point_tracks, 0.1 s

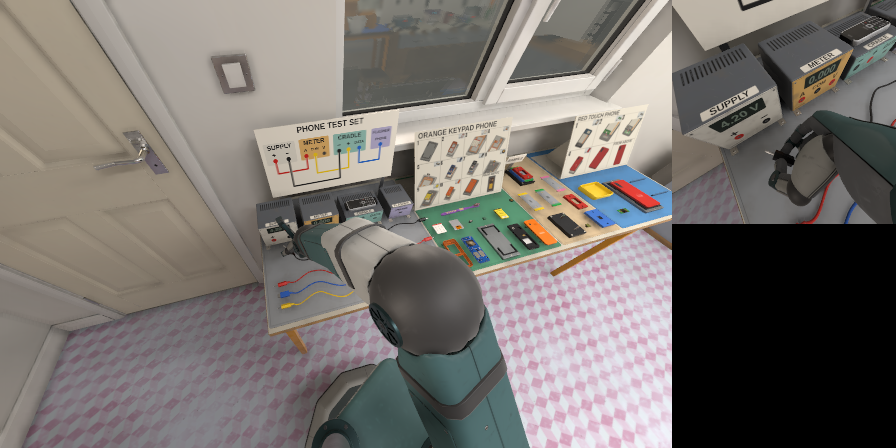R -159 94 746, -70 45 55, 51 -22 83, 1, tips 18 34 106, 19 57 108, 6 45 63. Base. Head 46 52. Camera 696, 0 -61 -79
0: (310.4, 236.1, 0.680)
1: (285.0, 252.4, 0.737)
2: (289.4, 250.3, 0.755)
3: (0.018, 0.034, 0.106)
4: (0.019, 0.057, 0.108)
5: (0.006, 0.045, 0.063)
base: (0.000, 0.000, 0.000)
head: (0.802, 0.909)

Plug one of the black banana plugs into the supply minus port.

0: (312.2, 239.2, 0.679)
1: (285.5, 251.7, 0.738)
2: (290.1, 251.0, 0.754)
3: (0.018, 0.037, 0.105)
4: (0.020, 0.051, 0.105)
